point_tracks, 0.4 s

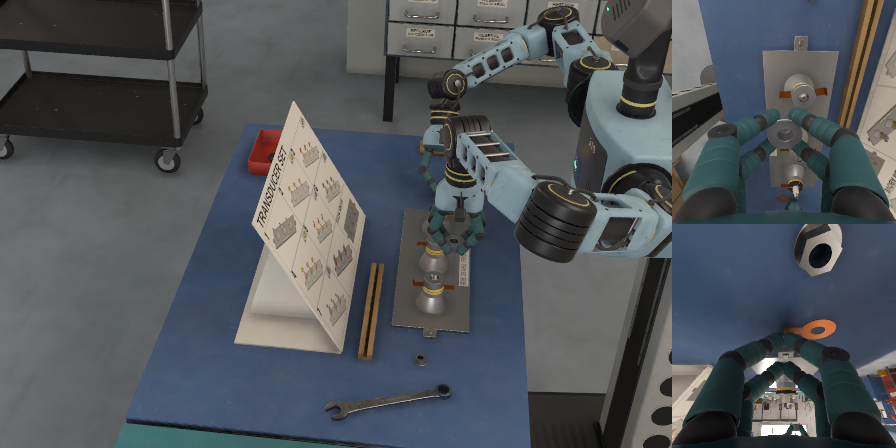R 221 -79 2086, -8 100 1, 99 8 -10, 0, tips 19 -6 130, 19 6 131, -19 5 130, -19 -6 130. L 213 33 1739, -2 82 57, -99 -9 9, 8, tips 20 12 129, 19 -12 129, -19 -15 130, -19 15 130. Base. Camera 1164, 2 -82 -58
0: (442.3, 131.0, 2.085)
1: (432.9, 186.1, 2.087)
2: (442.2, 186.9, 2.085)
3: (0.019, -0.006, 0.130)
4: (0.019, 0.006, 0.131)
5: (-0.019, 0.005, 0.130)
6: (-0.019, -0.006, 0.130)
10: (460.0, 185.0, 1.670)
11: (445.9, 240.4, 1.740)
12: (461.5, 241.8, 1.737)
13: (0.020, 0.012, 0.129)
14: (0.019, -0.012, 0.129)
15: (-0.019, -0.015, 0.130)
16: (-0.019, 0.015, 0.130)
base: (0.000, 0.000, 0.000)

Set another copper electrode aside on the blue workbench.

0: (441.6, 130.5, 2.085)
1: (429.1, 185.4, 2.087)
2: (444.6, 186.7, 2.084)
3: (0.019, -0.019, 0.130)
4: (0.019, 0.019, 0.131)
5: (-0.019, 0.017, 0.131)
6: (-0.019, -0.018, 0.131)
10: (460.1, 184.8, 1.669)
11: (448.1, 240.4, 1.739)
12: (459.5, 241.5, 1.738)
13: (0.019, 0.006, 0.126)
14: (0.019, 0.000, 0.125)
15: (-0.019, -0.002, 0.125)
16: (-0.019, 0.002, 0.125)
